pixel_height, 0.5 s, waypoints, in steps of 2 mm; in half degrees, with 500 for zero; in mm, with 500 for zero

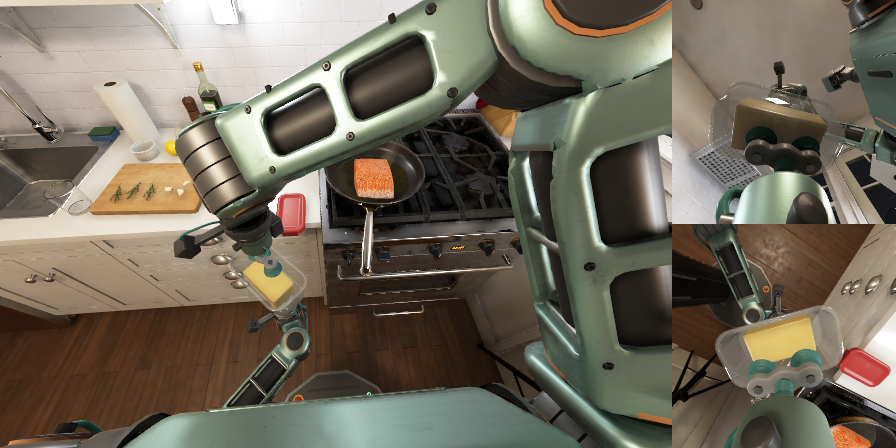R -132 402 221, -2 100 -1, -75 -1 66, 40. L -127 488 210, 0 -100 0, 76 0 -65, 0. Camera 1553, 0 79 61, 100 0 0

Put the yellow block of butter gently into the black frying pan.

R263264574499499500500 L274285533500500500500
